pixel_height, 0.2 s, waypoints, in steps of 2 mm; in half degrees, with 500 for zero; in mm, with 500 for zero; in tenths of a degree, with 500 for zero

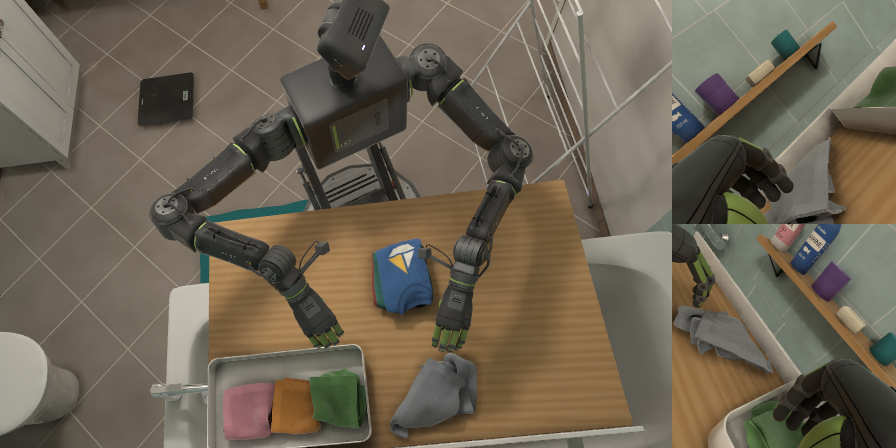R -149 1224 238, 11 98 -15, 58 -19 -79, 31, tips 15 24 124, 21 69 125, 4 70 125, -13 70 122, -27 71 109. L 111 1295 226, -15 89 -43, 28 45 85, 40, tips 15 -19 124, 21 -74 125, 4 -75 125, -12 -75 121, -28 -77 109. Base. Camera 2248, -10 92 38, 99 11 0

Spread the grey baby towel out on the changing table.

R329319512499495500501t500500500i500500500m500501500r500500500l500500500 L430339472499503500501t500500500i500500500m500500500r500500500l500500500 B500500500
